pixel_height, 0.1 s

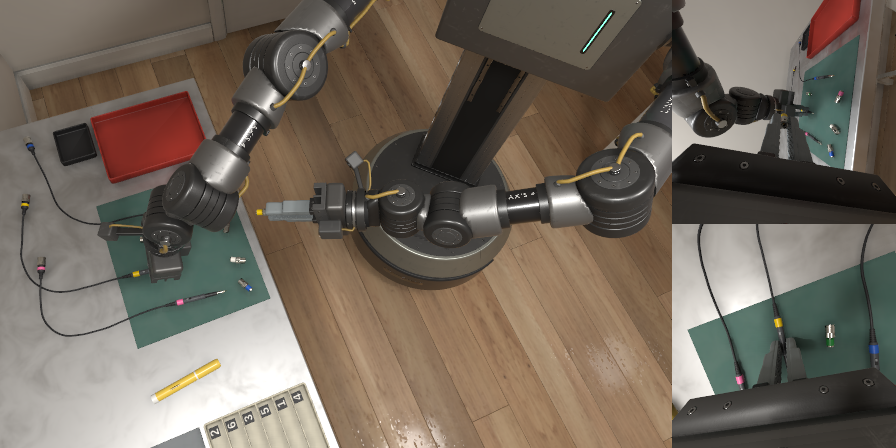R -243 979 318, -30 95 -9, -28 0 96, 9. L -28 843 376, -98 21 3, 21 98 -1, 11. Camera 996, 8 92 39, 100 -9 0

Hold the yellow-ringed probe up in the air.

R153265025500500500491 L274211153500500500489
